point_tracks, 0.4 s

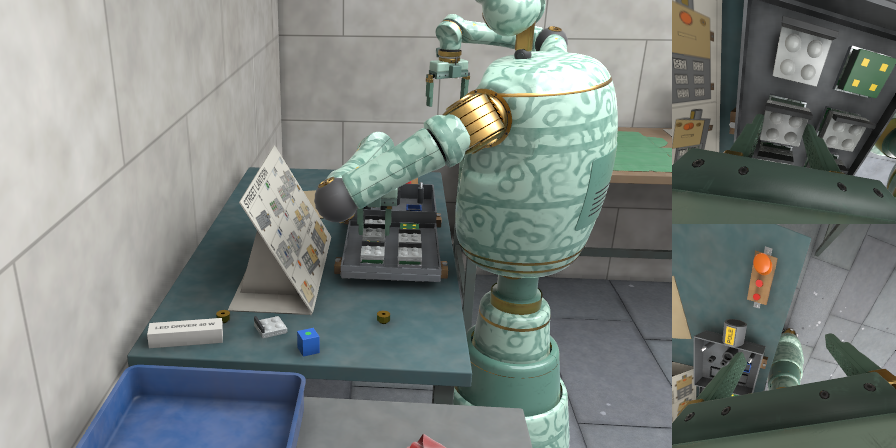R 337 -376 2136, -1 92 39, 91 -16 39, 110. L 96 14 1766, 1 92 39, 100 3 -9, 55. Base. Camera 792, 0 -92 -39
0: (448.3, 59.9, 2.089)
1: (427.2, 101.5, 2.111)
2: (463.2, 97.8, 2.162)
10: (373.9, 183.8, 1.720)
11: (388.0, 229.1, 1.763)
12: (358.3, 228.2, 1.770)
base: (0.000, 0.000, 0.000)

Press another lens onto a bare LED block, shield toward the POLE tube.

0: (448.4, 60.2, 2.089)
1: (427.3, 101.9, 2.111)
2: (463.3, 98.1, 2.162)
10: (373.6, 188.7, 1.725)
11: (385.7, 233.7, 1.769)
12: (360.1, 232.9, 1.775)
